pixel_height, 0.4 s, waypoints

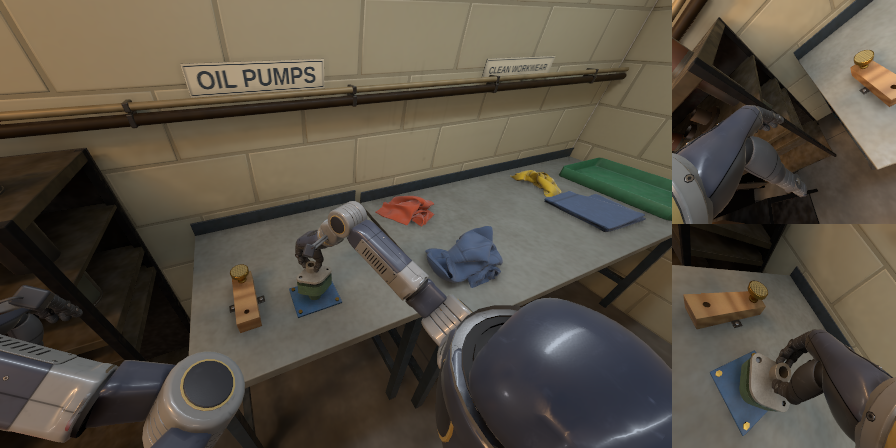R -73 541 515, 0 100 0, -79 0 61, 22, tips 15 27 124, 24 63 125, 6 65 125, -10 43 56, -22 42 51. L -461 414 221, 0 100 0, 43 0 -90, 96, tips 15 12 123, 21 -106 124, 4 -106 125, -13 -107 122, -28 -104 102. Base. Camera 666, 0 60 80, 100 0 0

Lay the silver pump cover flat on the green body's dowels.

R310267113500500500485t501526491i498488496m500487494r500499500l501499500 L060340252500500500500 B500500500
